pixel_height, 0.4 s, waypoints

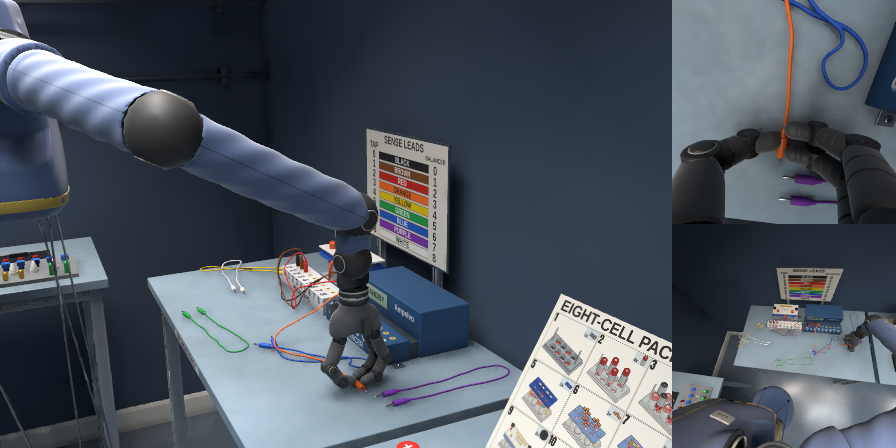R 27 681 1314, 2 100 -3, 86 0 51, 3, tips 0 -15 159, 15 10 160, -15 11 160. Base. Camera 690, -1 25 97, 100 2 0

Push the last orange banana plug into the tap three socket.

R352340096500500500497t500505498i500497498m500496498 B500500500
